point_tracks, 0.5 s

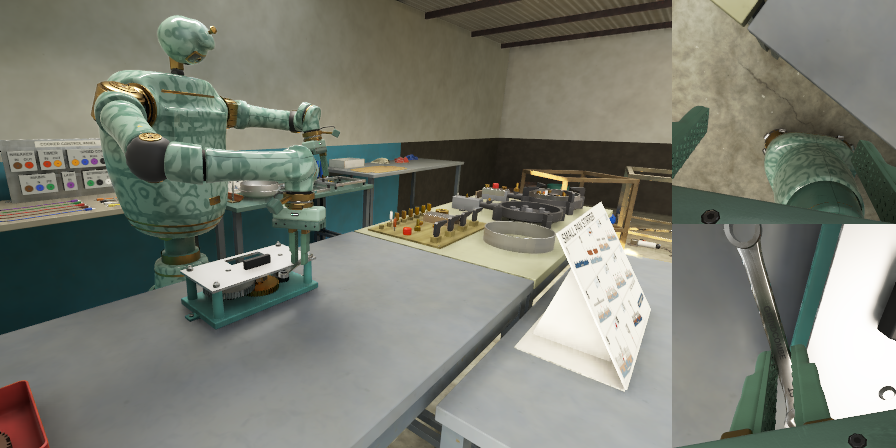R -84 79 848, -1 98 20, -95 -7 30, 13. L -58 -176 1324, 18 96 20, -32 25 -91, 110. Base. Camera 399, 1 -96 -26
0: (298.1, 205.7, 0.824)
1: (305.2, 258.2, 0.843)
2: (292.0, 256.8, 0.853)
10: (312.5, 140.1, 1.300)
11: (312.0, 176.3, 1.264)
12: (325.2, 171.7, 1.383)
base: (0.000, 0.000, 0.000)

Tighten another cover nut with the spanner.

0: (294.3, 205.5, 0.828)
1: (297.5, 257.5, 0.849)
2: (290.0, 256.0, 0.858)
10: (312.2, 140.0, 1.300)
11: (311.7, 176.1, 1.265)
12: (325.0, 171.5, 1.384)
